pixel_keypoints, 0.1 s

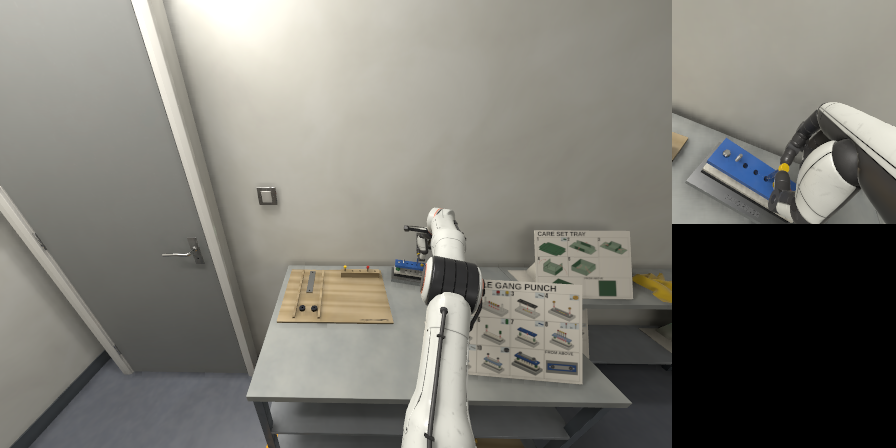R 390 153 1046, 0 89 46, 23 -45 86, 1, tips 25 49 154, 26 80 157, 9 63 92, -15 60 82, -31 59 74. Base. Camera 756, 0 -89 -46

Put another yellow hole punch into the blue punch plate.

R586514501582548505582546496t501504498i501496498m500500500r500500500l501500500 B500500500
